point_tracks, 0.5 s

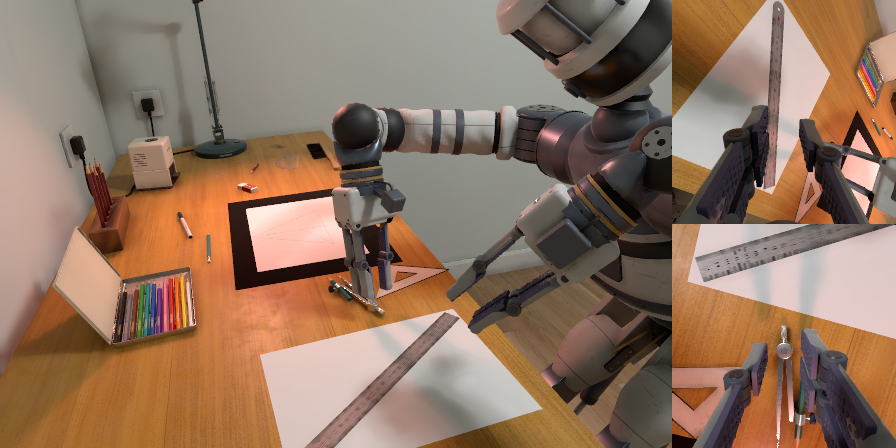R 57 86 744, 12 98 16, -86 19 -48, 29. L 152 84 540, -63 63 46, -65 -75 13, 28. Camera 1201, -6 -90 -43
0: (363.7, 201.8, 0.725)
1: (385.8, 275.9, 0.756)
2: (359.3, 283.8, 0.732)
10: (565.6, 231.8, 0.484)
11: (458.7, 282.8, 0.543)
12: (488.5, 316.0, 0.537)

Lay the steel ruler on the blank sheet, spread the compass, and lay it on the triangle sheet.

0: (366.1, 220.1, 0.728)
1: (388.1, 293.2, 0.759)
2: (361.8, 301.6, 0.736)
10: (565.5, 231.9, 0.484)
11: (458.6, 282.8, 0.543)
12: (488.4, 316.0, 0.537)
